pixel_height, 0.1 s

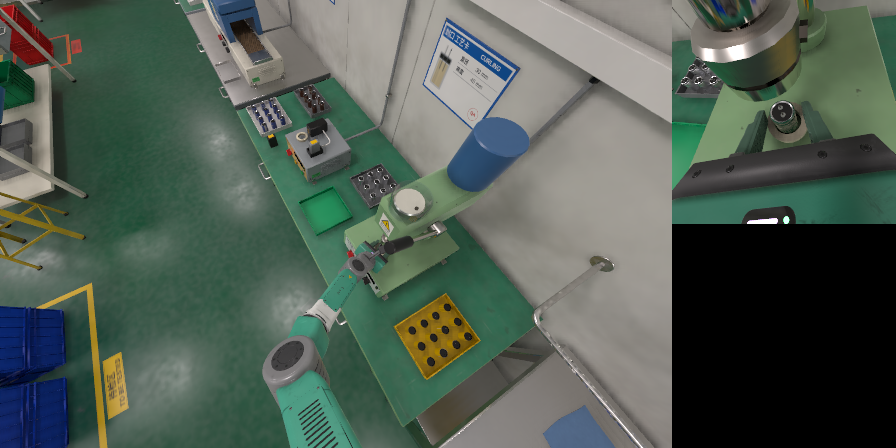R 182 842 285, 58 59 56, 70 0 -72, 48. Base. Camera 998, 0 91 42, 100 0 0

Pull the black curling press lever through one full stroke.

R379249158
